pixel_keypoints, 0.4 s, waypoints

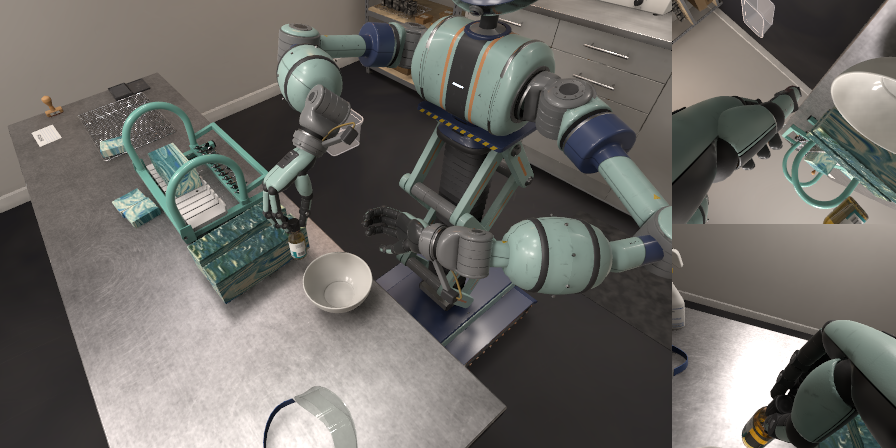R -81 -2 755, 10 89 45, -89 28 -35, 15, tips 15 29 124, 21 59 126, 4 60 126, -12 53 122. L 47 24 776, -98 2 18, -16 39 -91, 0, tips 64 -96 80, 23 -80 105, 5 -84 111, -13 -78 106. Camera 775, -7 -68 -73

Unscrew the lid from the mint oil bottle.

R457357566467449539457451550t502520494i499487495m500492497r500501500 L553497545493495555496490553t500500500i500500500m500500500r500500501
